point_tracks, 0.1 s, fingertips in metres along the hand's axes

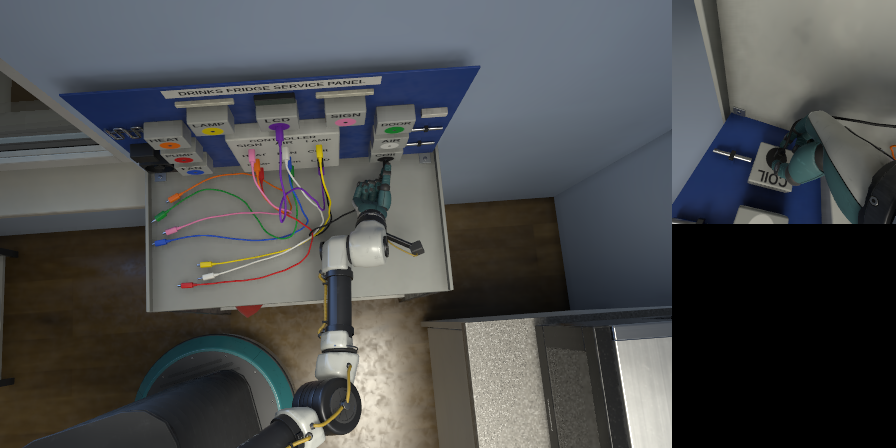R 112 -119 1226, 23 -96 18, -14 15 98, 10, tips 15 29 125, 15 65 125, 7 43 74, -10 40 66, -22 39 59. Base. Camera 1270, 0 -18 -98
0: (372.8, 221.1, 1.204)
1: (386.1, 168.6, 1.211)
2: (383.0, 171.8, 1.240)
3 thumb: (0.015, 0.029, 0.125)
4 index: (0.015, 0.065, 0.125)
5 middle: (0.007, 0.043, 0.074)
6 ring: (-0.010, 0.040, 0.066)
7 little: (-0.022, 0.039, 0.059)
base: (0.000, 0.000, 0.000)

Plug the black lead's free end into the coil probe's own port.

0: (373.8, 222.4, 1.209)
1: (386.6, 169.8, 1.212)
2: (383.6, 172.7, 1.242)
5 middle: (0.006, 0.044, 0.074)
7 little: (-0.021, 0.039, 0.059)
